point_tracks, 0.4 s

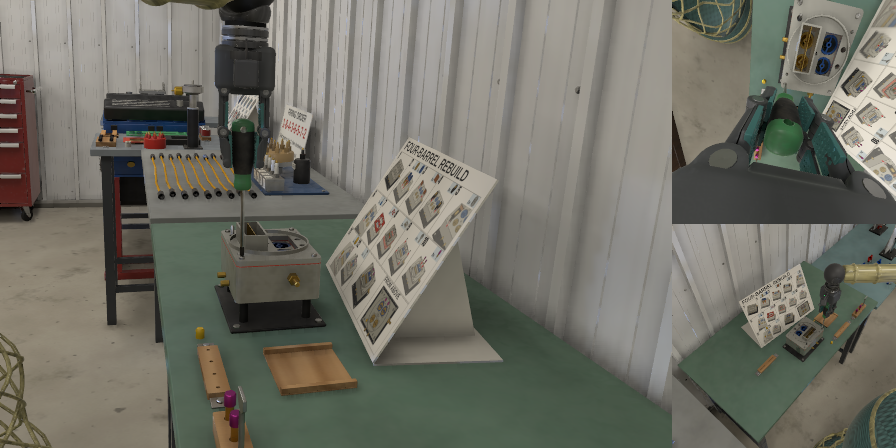R -133 -102 918, -6 97 25, 98 1 19, 30. Base. Camera 413, 6 -97 -26
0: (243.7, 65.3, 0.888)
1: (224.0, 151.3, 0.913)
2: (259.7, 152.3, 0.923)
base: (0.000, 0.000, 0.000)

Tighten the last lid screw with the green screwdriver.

0: (246.5, 65.6, 0.887)
1: (239.9, 152.8, 0.909)
2: (248.8, 151.5, 0.926)
